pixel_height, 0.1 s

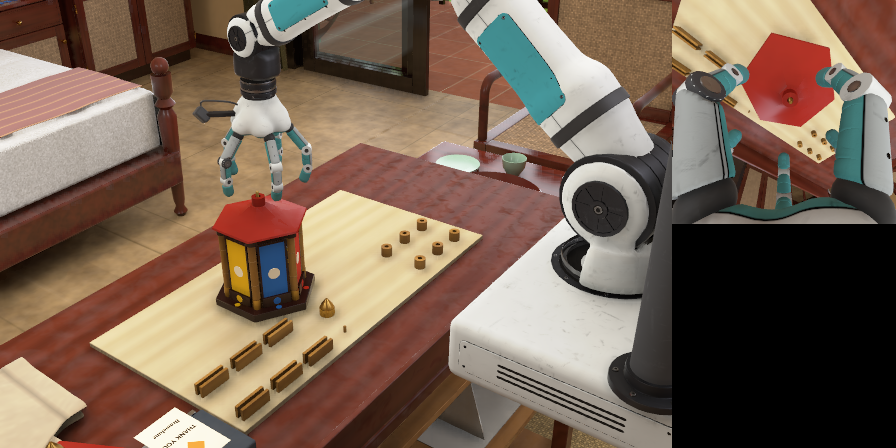R -149 613 1287, -2 100 0, 77 2 64, 123, tips 0 -72 147, 65 -21 147, 40 55 147, -40 55 147, -65 -21 147. Base. Camera 875, -2 49 87, 100 4 0

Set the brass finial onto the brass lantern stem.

R266174264501481501483t500507500i490504500m494491500r507491500l510503500 B500500500
